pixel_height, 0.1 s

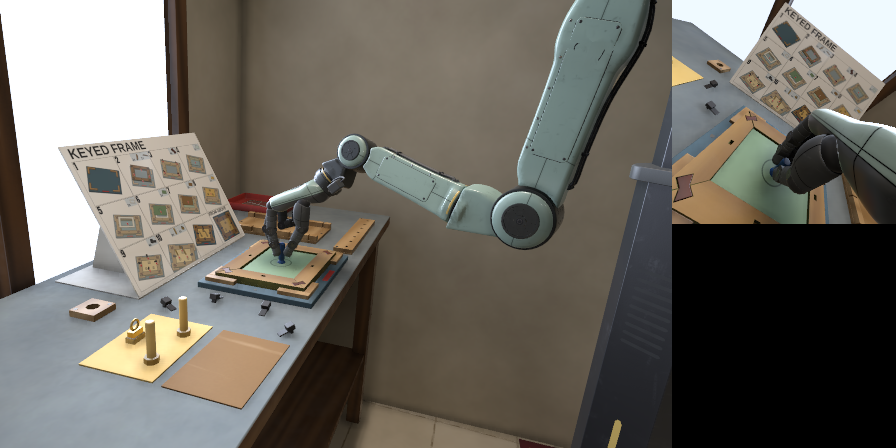R -93 328 915, -10 99 -1, -96 -9 26, 2, tips 19 45 149, 30 65 151, 8 67 150, -14 52 68. Base. Camera 374, 2 28 96, 100 -7 0

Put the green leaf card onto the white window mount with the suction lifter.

R282248045500500500498t503512496i498492497m500494498r500500500 B500500500
